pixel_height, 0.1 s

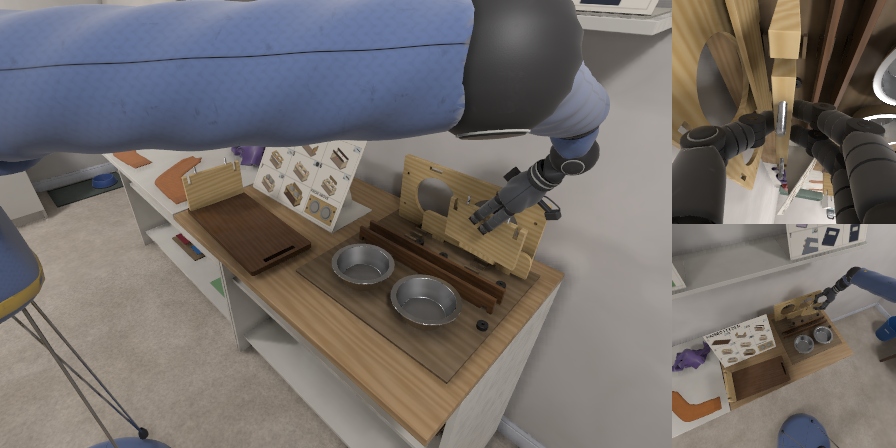R 359 500 768, -26 84 48, -77 13 -63, 9, tips 0 -17 175, 15 15 177, -15 15 178. Base. Camera 685, 0 56 83, 100 0 0

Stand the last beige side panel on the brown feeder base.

R485217187499499501491t500509497i500494498m500491497 B500500500
